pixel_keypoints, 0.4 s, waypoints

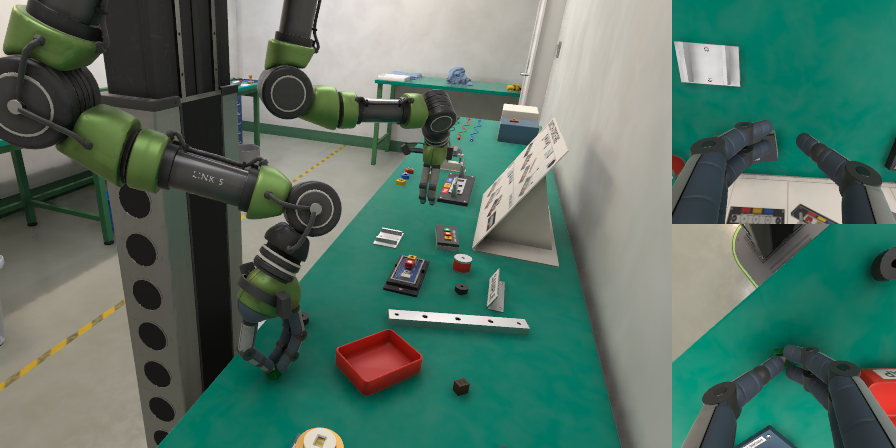R -92 199 682, -1 91 42, 79 -25 56, 0, tips 0 -9 145, 12 8 147, -12 8 147. L 239 -72 1194, -5 91 40, 35 -36 86, 25, tips 0 21 146, 12 -20 147, -12 -20 147. Base. Camera 490, 5 -91 -40

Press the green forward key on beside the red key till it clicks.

R431541520445647527456637521t500503498i500495498m500497498 L598388500593452503589461497t500501500i500500500m500500500 B500500500
